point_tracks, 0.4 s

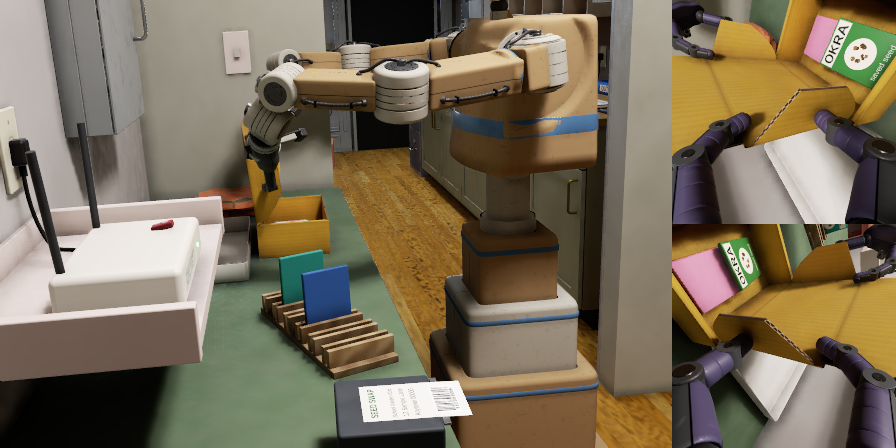R -174 -168 1734, -5 76 -65, -34 -63 -70, 57, tips 0 -36 146, 0 37 147. L -158 -109 1524, -16 32 93, 41 88 -23, 57, tips 0 36 146, 0 -38 147. Base. Camera 484, -6 -96 -27
0: (266.0, 116.8, 1.813)
1: (267.2, 162.2, 1.761)
2: (253.7, 139.3, 1.707)
3: (0.000, -0.036, 0.146)
4: (0.000, 0.037, 0.147)
10: (262.4, 145.6, 1.412)
11: (265.5, 186.1, 1.515)
12: (251.0, 153.5, 1.533)
13: (0.000, 0.036, 0.146)
14: (0.000, -0.038, 0.147)
base: (0.000, 0.000, 0.000)

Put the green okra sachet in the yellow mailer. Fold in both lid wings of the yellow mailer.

0: (274.5, 129.0, 1.841)
1: (269.3, 164.1, 1.758)
2: (256.9, 136.7, 1.724)
3: (0.000, -0.035, 0.146)
4: (0.000, 0.036, 0.146)
10: (273.2, 163.9, 1.403)
11: (267.9, 187.1, 1.521)
12: (253.9, 153.1, 1.515)
13: (0.000, 0.035, 0.146)
14: (0.000, -0.037, 0.147)
